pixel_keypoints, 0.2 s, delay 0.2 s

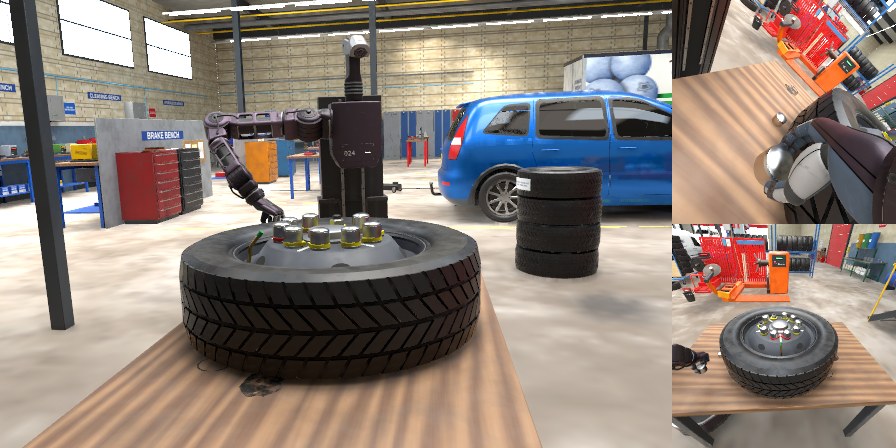R -196 29 1730, 3 98 17, 99 -1 -11, 38, tips 12 15 104, 20 66 105, 6 64 105, -8 34 48, -18 34 43. Base. Camera 463, -3 -98 -17

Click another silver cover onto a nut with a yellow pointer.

R442423471437481473450481470t501512498i499493499m500495499r500500500l500500500 B500500500
